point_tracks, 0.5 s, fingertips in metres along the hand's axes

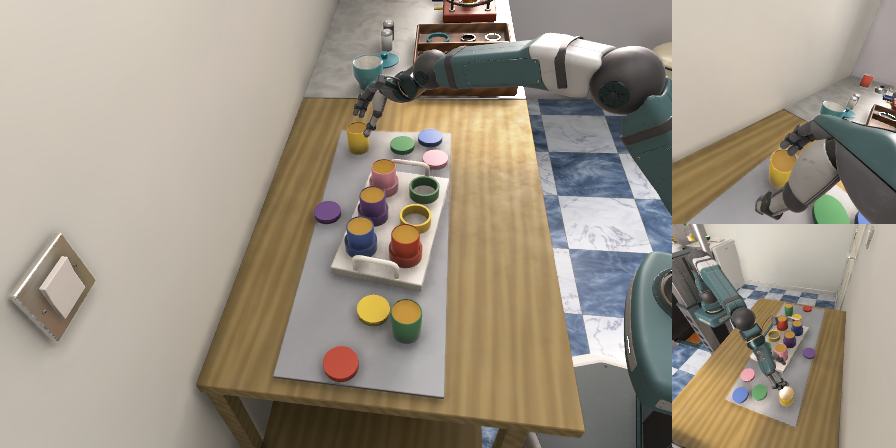R 65 -245 1169, -44 70 56, -20 -69 70, 71, tips 15 4 124, 22 90 126, 4 90 126. Base. Camera 806, -10 -69 -72
0: (387.6, 76.5, 1.102)
1: (366.8, 130.7, 1.138)
2: (357.8, 110.0, 1.201)
3 thumb: (0.015, 0.004, 0.124)
4 index: (0.022, 0.090, 0.126)
5 middle: (0.004, 0.090, 0.126)
base: (0.000, 0.000, 0.000)

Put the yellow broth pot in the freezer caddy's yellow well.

0: (381.8, 75.4, 1.152)
1: (360.0, 126.5, 1.189)
2: (353.3, 106.2, 1.252)
